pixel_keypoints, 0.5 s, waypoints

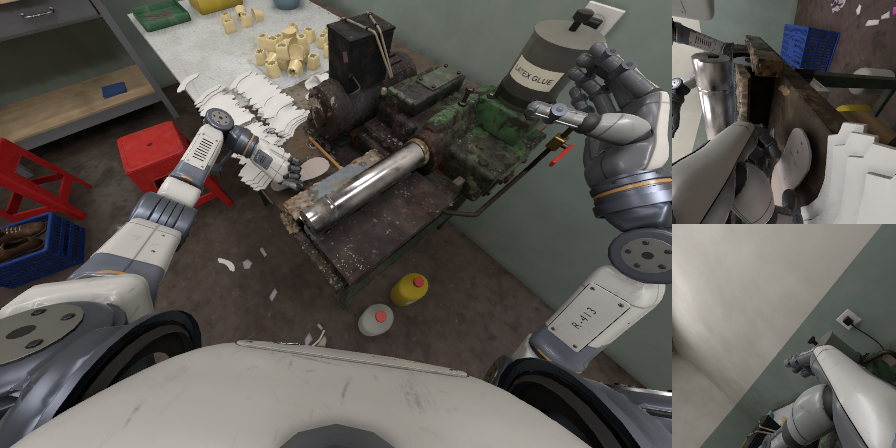R 291 -178 281, -67 -71 23, 74 -66 12, 96, tips 15 -12 123, 21 106 124, 4 106 125, -13 107 122, -28 104 102. L -108 -136 638, 55 0 83, -59 -71 39, 26, tips 16 -19 107, 17 -75 108, 6 -44 64, -10 -41 57, -21 -40 52. Camera 505, 0 -48 -88

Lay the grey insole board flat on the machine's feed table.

R824376500 L415372348453389370459400377t500491498i502510497m500500499r499499500l500499499
